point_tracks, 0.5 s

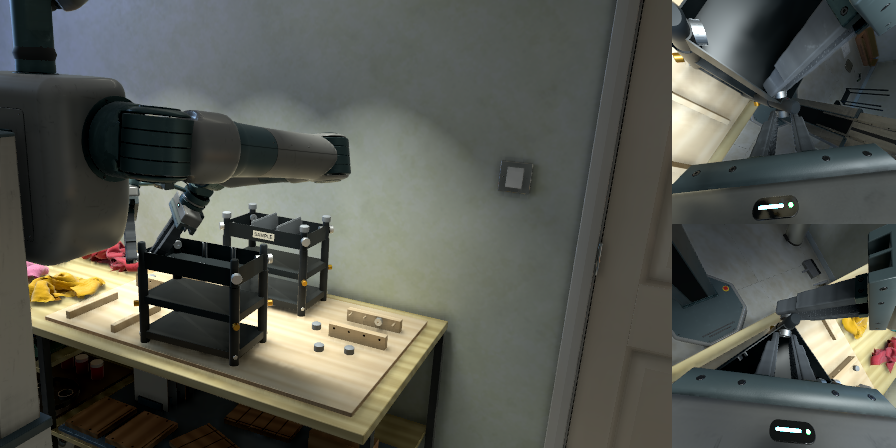R -461 81 1487, -59 78 21, -37 -50 79, 19. L -514 83 1465, 17 94 -28, 35 -33 -88, 23. Base. Camera 1511, 5 -96 -26
0: (179.5, 217.8, 1.461)
1: (155.4, 258.7, 1.471)
2: (153.4, 250.5, 1.502)
10: (127.1, 211.2, 1.499)
11: (130.7, 253.6, 1.446)
12: (130.0, 258.4, 1.484)
base: (0.000, 0.000, 0.000)

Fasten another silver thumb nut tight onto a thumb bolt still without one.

0: (179.9, 217.8, 1.462)
1: (155.4, 256.7, 1.480)
2: (154.5, 252.5, 1.495)
10: (129.2, 213.6, 1.412)
11: (130.8, 258.1, 1.458)
12: (130.2, 254.0, 1.474)
